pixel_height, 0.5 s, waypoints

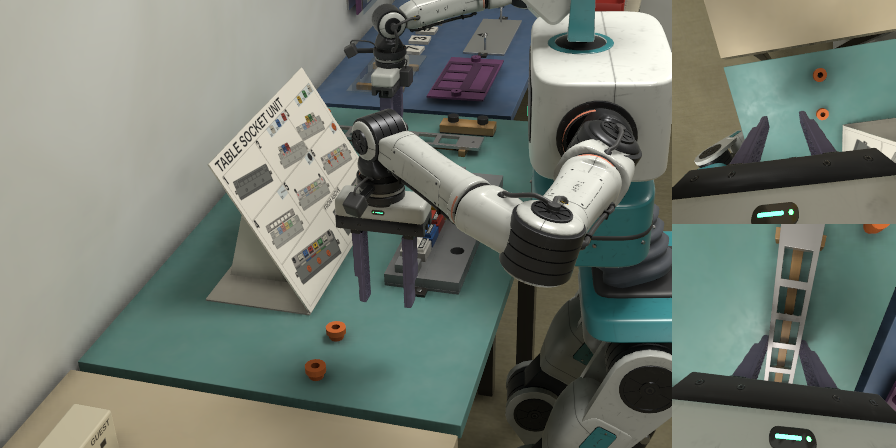R 63 945 2041, -1 100 0, 33 1 94, 56. L 21 842 1264, 0 100 0, -95 0 32, 57. Base. Camera 965, -3 49 87, 100 7 0

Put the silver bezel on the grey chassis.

R392122052500503500490 B500500500
